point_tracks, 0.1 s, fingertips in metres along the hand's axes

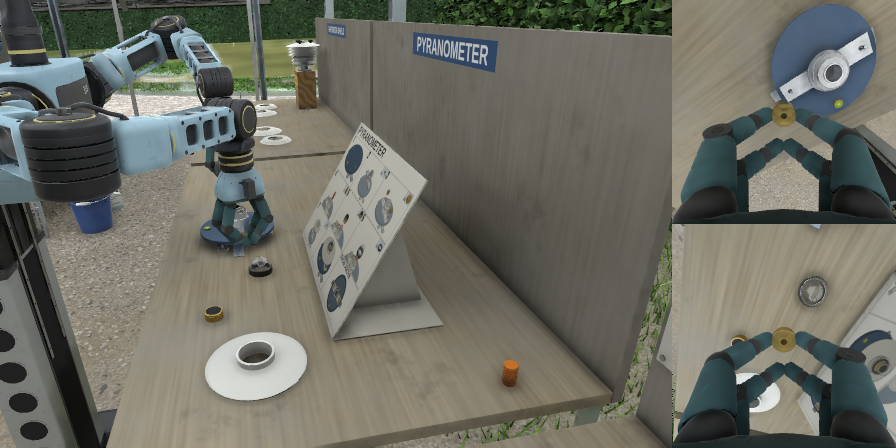R -169 25 899, 3 92 40, 82 -25 52, 20, tips 18 -18 131, 19 18 131, -19 7 127, -19 -6 127. L -268 -123 1194, 3 91 40, -37 39 -84, 19, tips 19 18 130, 19 -18 131, -19 -7 127, -19 7 127. Base. Camera 498, -3 -91 -41
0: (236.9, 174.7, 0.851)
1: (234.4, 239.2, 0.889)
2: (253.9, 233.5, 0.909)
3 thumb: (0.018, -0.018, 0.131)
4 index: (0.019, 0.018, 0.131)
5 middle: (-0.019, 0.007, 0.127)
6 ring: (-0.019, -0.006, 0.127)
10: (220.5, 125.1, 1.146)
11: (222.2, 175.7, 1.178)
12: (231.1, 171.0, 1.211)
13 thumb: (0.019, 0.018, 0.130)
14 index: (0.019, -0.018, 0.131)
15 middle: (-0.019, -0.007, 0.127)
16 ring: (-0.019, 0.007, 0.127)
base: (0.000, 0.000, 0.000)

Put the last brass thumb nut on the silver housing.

0: (234.0, 158.5, 0.912)
1: (235.8, 218.7, 0.953)
2: (245.9, 214.9, 0.969)
3 thumb: (0.018, -0.007, 0.127)
4 index: (0.019, 0.003, 0.125)
5 middle: (-0.019, 0.003, 0.126)
6 ring: (-0.019, -0.003, 0.126)
10: (219.4, 129.6, 1.140)
11: (223.0, 179.5, 1.178)
12: (228.2, 176.4, 1.199)
13 thumb: (0.019, 0.008, 0.127)
14 index: (0.019, -0.002, 0.125)
15 middle: (-0.019, -0.003, 0.125)
16 ring: (-0.019, 0.003, 0.125)
